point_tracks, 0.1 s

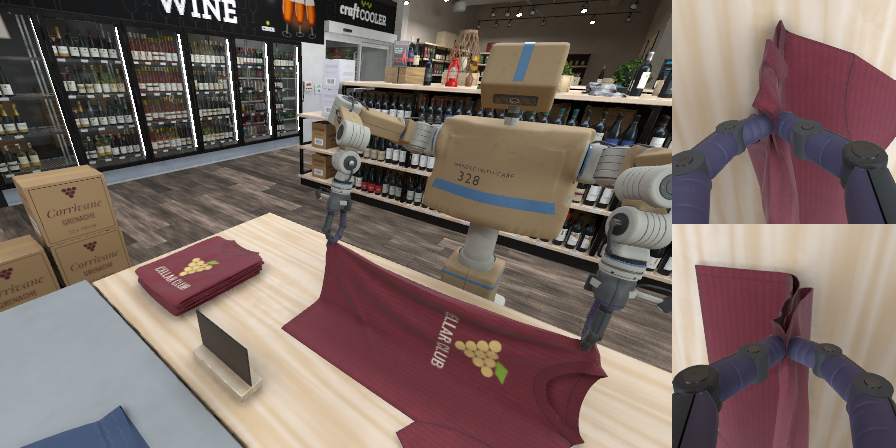R -10 48 943, -16 95 28, 60 -13 79, 0, tips 0 -6 146, 0 9 146. L 480 229 605, -16 95 28, -60 14 -79, 0, tips 0 2 145, 0 -14 145. Base. Camera 1469, 3 -90 -44
0: (338.2, 200.4, 0.910)
1: (329.7, 239.8, 0.935)
2: (333.7, 238.6, 0.951)
3: (0.000, -0.006, 0.146)
4: (0.000, 0.009, 0.146)
10: (610.7, 286.6, 0.571)
11: (585.7, 344.5, 0.597)
12: (585.3, 340.0, 0.613)
13: (0.000, 0.002, 0.145)
14: (0.000, -0.014, 0.145)
base: (0.000, 0.000, 0.000)

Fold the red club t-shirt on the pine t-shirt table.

0: (338.6, 200.1, 0.911)
1: (330.0, 239.4, 0.937)
2: (334.2, 238.2, 0.953)
3: (0.000, 0.022, 0.127)
4: (0.000, -0.030, 0.119)
10: (610.9, 286.4, 0.572)
11: (585.8, 344.2, 0.598)
12: (585.5, 339.7, 0.614)
13: (0.000, -0.023, 0.127)
14: (0.000, 0.024, 0.122)
